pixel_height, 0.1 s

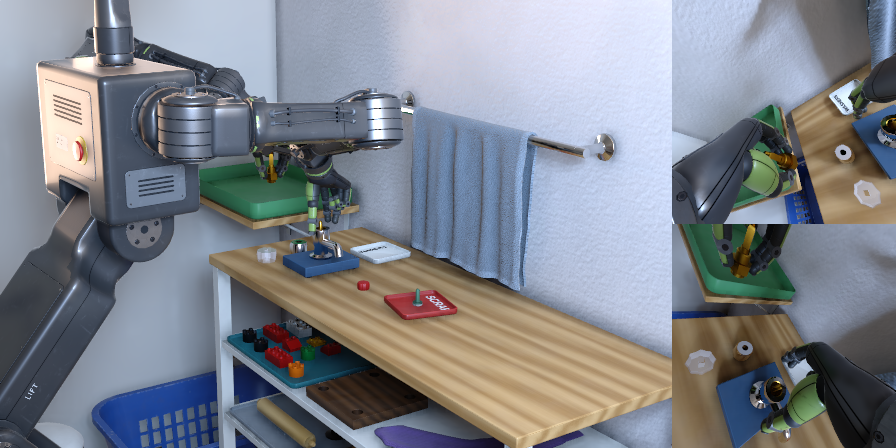R -29 584 2041, -1 100 -1, 38 1 92, 87, tips 15 -5 125, 24 99 126, 7 96 126, -10 40 65, -21 39 59. L -143 508 2177, 0 100 0, -75 0 -66, 20, tips 14 -29 124, 23 -65 125, 5 -64 126, -10 -43 56, -22 -42 51. Base. Camera 681, 0 28 96, 100 0 0

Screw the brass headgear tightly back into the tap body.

R321221099500500500505t500498500i499502499m499504499r500500501l500500501 L270171174500500500486t502482494i499508497m500511495r500500500l501501500 B500500500
